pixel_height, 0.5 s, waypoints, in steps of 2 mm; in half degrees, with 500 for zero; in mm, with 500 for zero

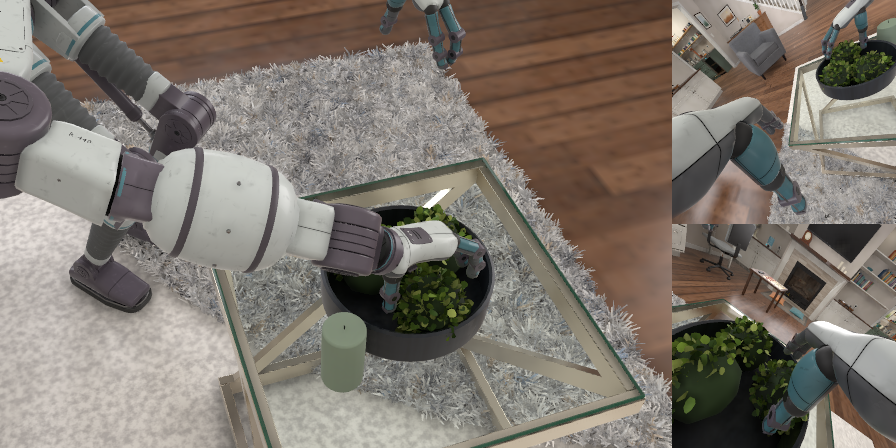R 166 1002 832, 18 98 10, 88 -21 44, 116, tips 21 -10 153, 31 126 154, 6 128 154. L 168 897 1317, 0 100 0, -72 0 69, 119, tips 22 14 152, 30 -130 154, 6 -130 154. Camera 1692, 2 72 69, 100 -2 0

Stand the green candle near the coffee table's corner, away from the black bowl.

R372288375496566519498t500500500i500500500m500498500 L414041397500500500500
